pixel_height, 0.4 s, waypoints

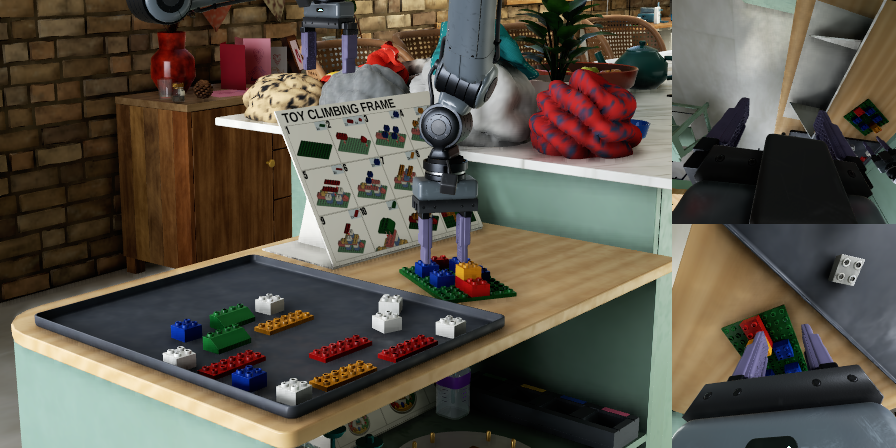R 169 465 1718, 0 100 0, -99 0 -15, 48. L -15 214 2214, 0 100 0, 74 0 -68, 94. Base. Camera 540, 0 24 97, 100 0 0

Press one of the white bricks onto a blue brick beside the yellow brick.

R393277055500539500500 L328064326 B500500500
